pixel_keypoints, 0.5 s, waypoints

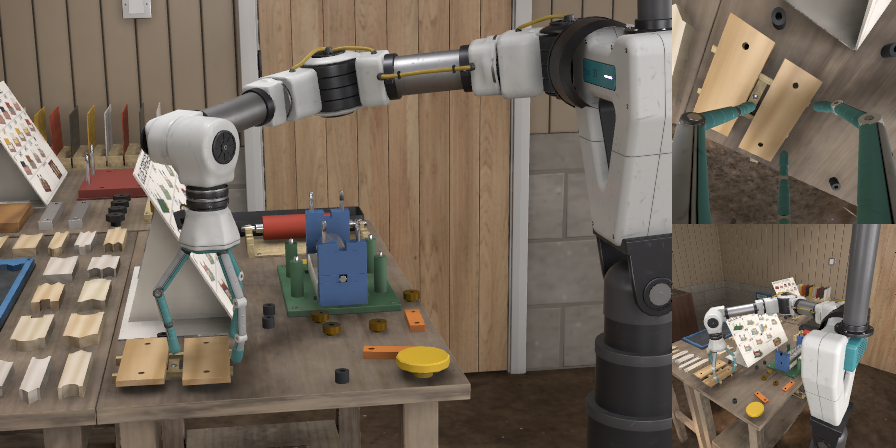R -174 173 1615, 2 97 24, 99 -5 10, 100, tips 0 -56 200, 49 28 200, -49 28 200. Base. Camera 588, -2 -97 -24

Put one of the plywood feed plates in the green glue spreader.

R376575503340697503419690502t500501500i499500500m501500500
